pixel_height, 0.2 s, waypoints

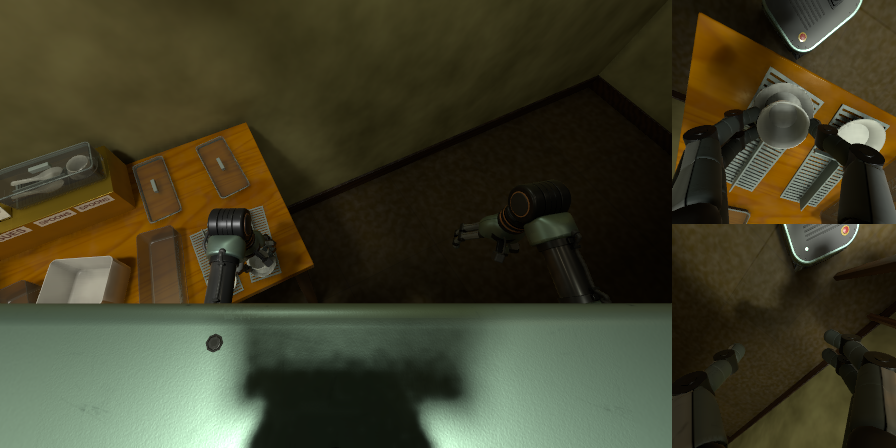R 359 687 251, 0 100 0, -94 0 33, 87, tips 0 -53 146, 12 52 147, -12 51 147. L -218 778 247, 0 100 0, -66 0 -75, 49, tips 0 33 145, 12 -32 147, -12 -33 146. Base. Head 0 65. Camera 834, 0 91 42, 100 0 0

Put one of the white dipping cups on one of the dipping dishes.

R478246146500500500501t500500500i500500500m500500500 L258260046500500500486t500499500i500502500m500502500 B500500500
